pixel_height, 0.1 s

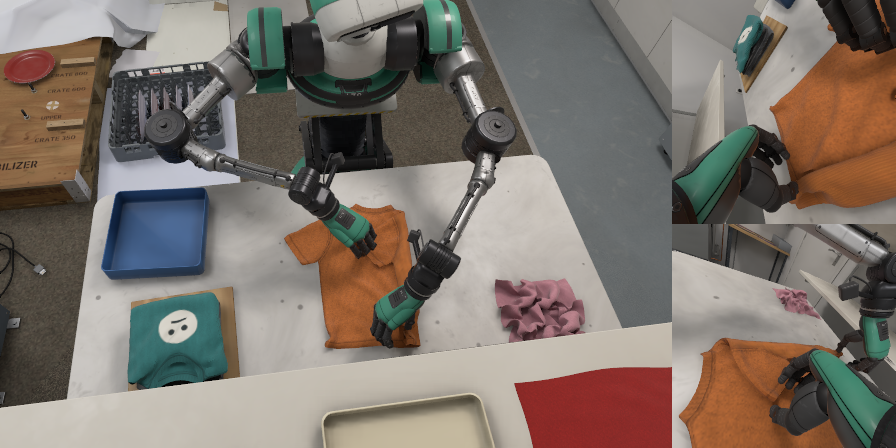R 70 1047 620, 13 98 13, 85 -4 -53, 32, tips 15 24 124, 21 70 125, 4 70 125, -13 69 122, -28 72 109. L 150 1050 396, 22 94 -25, 95 -16 26, 33, tips 15 -23 124, 21 -71 125, 4 -71 125, -12 -71 121, -28 -73 109. Base. Camera 1093, 1 85 53, 100 -2 0

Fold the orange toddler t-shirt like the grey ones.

R356236051499498501502t500499500i500501500m500501500r500503500l500501500 L396326047500500501502t500501500i500499500m500499500r500499500l500499500 B500500500
